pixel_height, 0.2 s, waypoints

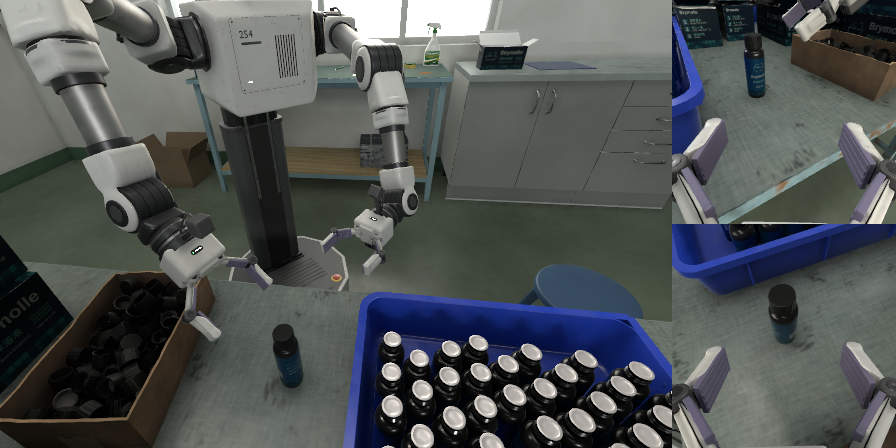R -148 360 306, 67 64 -37, -49 0 -87, 96. L -1 402 464, -64 14 -76, -76 0 65, 96. Camera 489, -2 56 83, 100 4 0

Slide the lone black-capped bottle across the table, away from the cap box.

R253316120500500500464 L341258087
